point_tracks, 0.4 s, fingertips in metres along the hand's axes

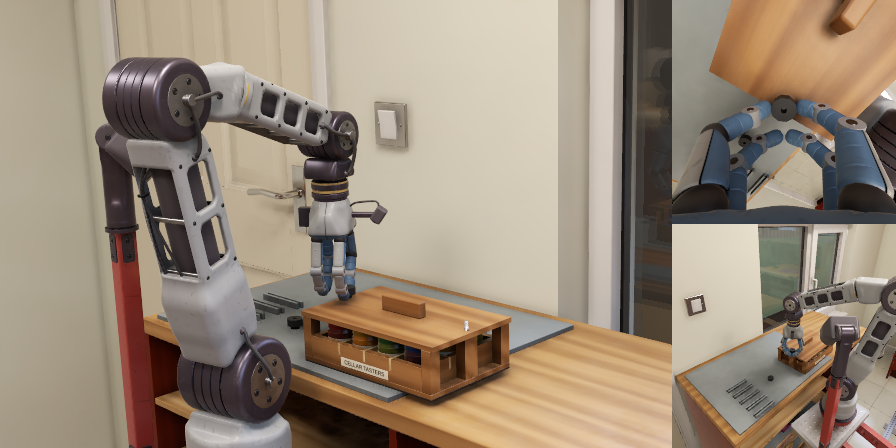R -1 104 1771, 5 97 22, -22 23 -95, 25, tips 18 -20 146, 18 21 146, -18 9 142, -18 -9 142. Base. Camera 601, -5 -97 -22
0: (330.5, 214.8, 1.744)
1: (337.4, 283.1, 1.793)
2: (331.3, 291.0, 1.750)
3 thumb: (0.018, -0.020, 0.146)
4 index: (0.018, 0.021, 0.146)
5 middle: (-0.018, 0.009, 0.142)
6 ring: (-0.018, -0.009, 0.142)
base: (0.000, 0.000, 0.000)

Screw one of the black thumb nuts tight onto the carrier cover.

0: (332.3, 216.7, 1.731)
1: (326.2, 285.9, 1.781)
2: (346.4, 293.3, 1.734)
3 thumb: (0.018, -0.026, 0.146)
4 index: (0.018, 0.026, 0.146)
5 middle: (-0.018, 0.025, 0.146)
6 ring: (-0.018, -0.025, 0.146)
